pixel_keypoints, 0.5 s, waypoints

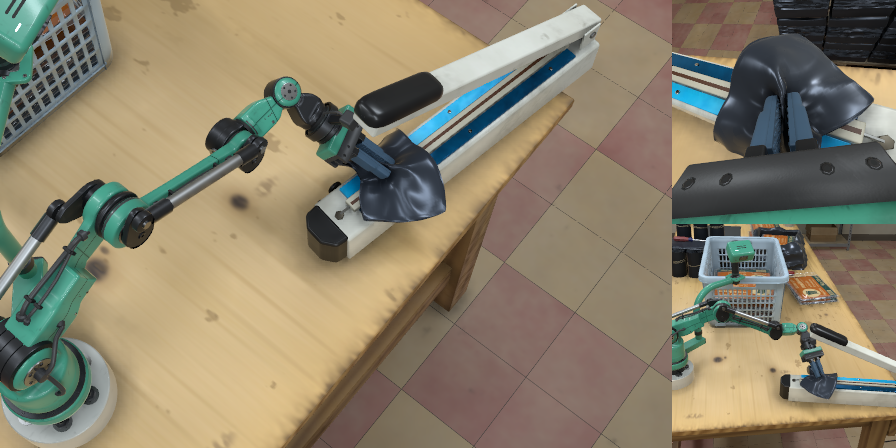R 66 -82 1307, 77 51 39, -36 84 -40, 8. Camera 1244, -1 -43 -91

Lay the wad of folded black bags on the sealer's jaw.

R481343501557378510536451493
